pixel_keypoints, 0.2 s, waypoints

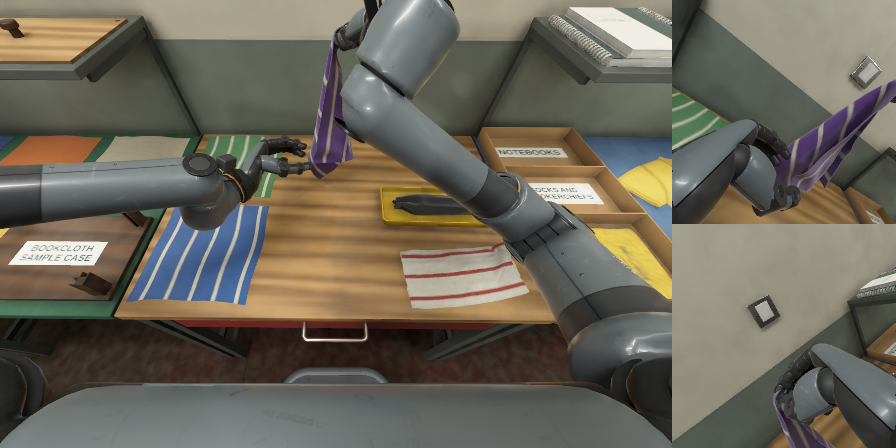R 11 -299 410, -65 -28 71, 70 -58 41, 0, tips 17 43 122, 24 54 124, 6 52 123, -14 42 56. L -73 -143 549, 92 -10 38, 30 78 -54, 37, tips 17 -20 123, 26 -74 125, 6 -74 124, -13 -40 66. Base. Head 0 55. Camera 1307, 0 -57 -82

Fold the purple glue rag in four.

R568188500t502514494i499491497m500495497r500500500 L419399511478410515472387508t500499500i500501500m500501500r500500499 B500500500 E501500
